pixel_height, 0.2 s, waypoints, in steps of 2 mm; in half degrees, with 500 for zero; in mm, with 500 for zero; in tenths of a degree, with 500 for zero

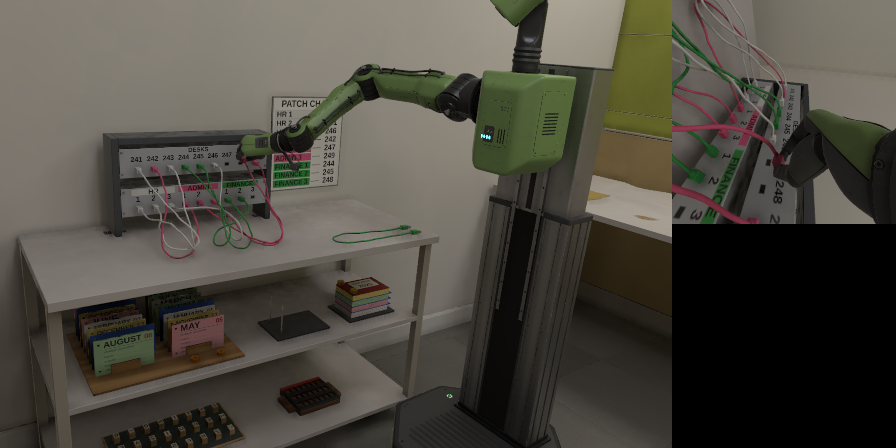R -268 363 1802, -45 48 75, -89 -15 -44, 3, tips 15 34 124, 16 58 125, 7 45 63, -10 43 55. Base. Camera 1352, 2 30 95, 100 -7 0

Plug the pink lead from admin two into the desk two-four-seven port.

R235161487491486491497t506535483i507467482m500500500r500500500 B500500500
